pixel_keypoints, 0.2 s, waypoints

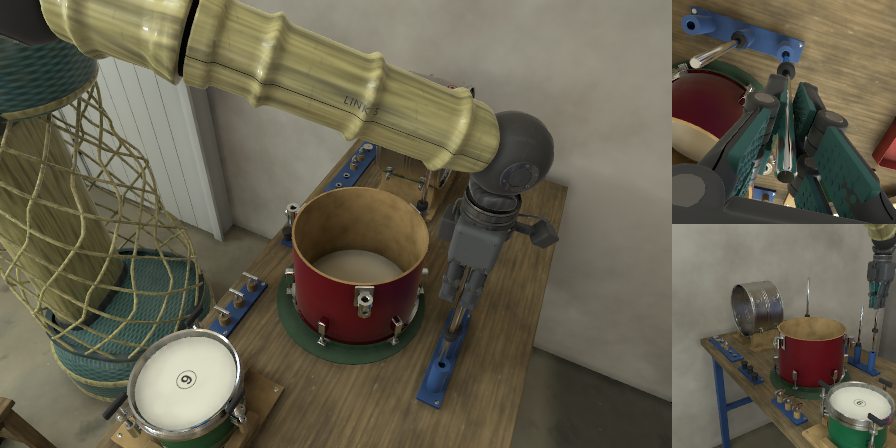R 176 92 629, -2 72 70, -46 61 -65, 8. Base. Camera 1556, 2 -71 -70

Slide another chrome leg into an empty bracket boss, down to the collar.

R606429443591527449586541457 B500500500
